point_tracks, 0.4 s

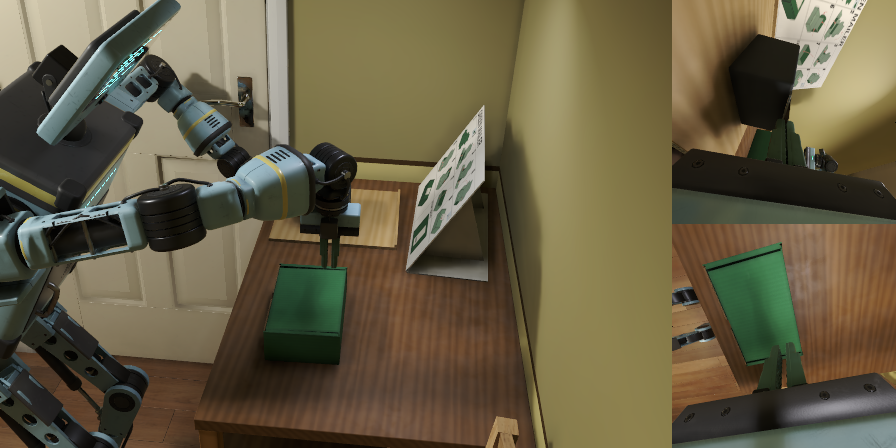R -13 71 1481, -3 85 53, 100 6 -5, 8. L -105 -91 1944, 82 35 -46, 6 -84 -54, 0. Base. Camera 1041, 2 -85 -53
0: (329.8, 206.7, 1.418)
1: (321.4, 258.9, 1.482)
2: (335.5, 259.8, 1.480)
10: (258.3, 172.4, 1.999)
11: (294.3, 184.1, 1.939)
12: (294.0, 190.9, 1.949)
base: (0.000, 0.000, 0.000)

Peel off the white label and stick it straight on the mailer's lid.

0: (329.9, 206.7, 1.418)
1: (321.2, 258.9, 1.482)
2: (335.9, 259.9, 1.480)
10: (261.3, 157.6, 1.961)
11: (298.0, 169.2, 1.901)
12: (297.8, 176.1, 1.912)
